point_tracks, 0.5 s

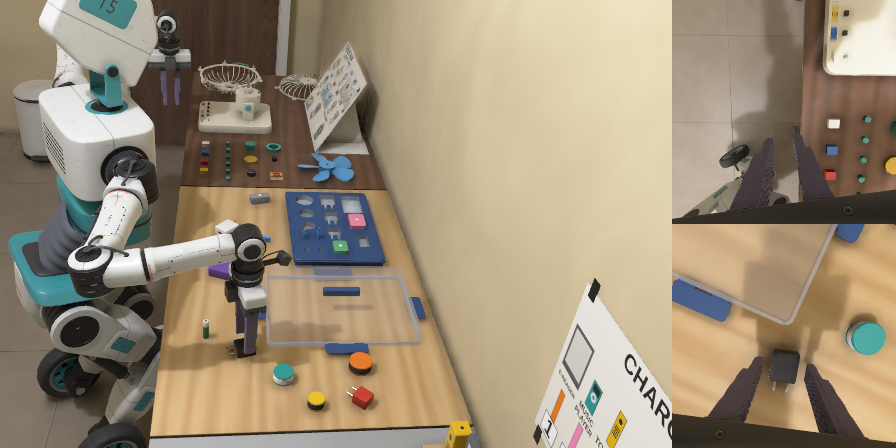R -200 252 1505, -10 83 55, 38 54 -75, 56. L -539 -404 2224, -10 83 55, 95 -8 29, 26. Base. Camera 1091, 10 -83 -55
0: (245.9, 294.8, 1.439)
1: (239.8, 325.6, 1.533)
2: (249.3, 348.4, 1.476)
10: (168.8, 64.3, 2.158)
11: (177.4, 99.3, 2.230)
12: (163.0, 99.7, 2.217)
base: (0.000, 0.000, 0.000)

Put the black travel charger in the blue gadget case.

0: (245.6, 299.3, 1.446)
1: (241.3, 334.1, 1.529)
2: (247.1, 347.8, 1.495)
10: (168.8, 64.3, 2.158)
11: (177.4, 99.3, 2.230)
12: (163.1, 99.7, 2.217)
